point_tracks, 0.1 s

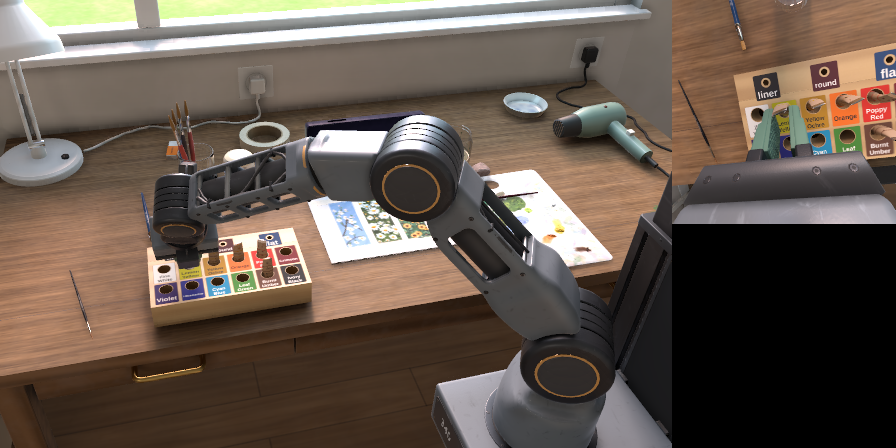R -240 43 1094, -15 36 92, 97 -14 21, 15. Base. Camera 794, 3 -79 -61
0: (181.9, 223.3, 0.983)
1: (175.3, 251.4, 1.090)
2: (197.5, 248.2, 1.098)
base: (0.000, 0.000, 0.000)

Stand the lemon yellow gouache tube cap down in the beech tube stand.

0: (182.2, 229.4, 0.990)
1: (180.5, 256.3, 1.098)
2: (193.0, 254.5, 1.102)
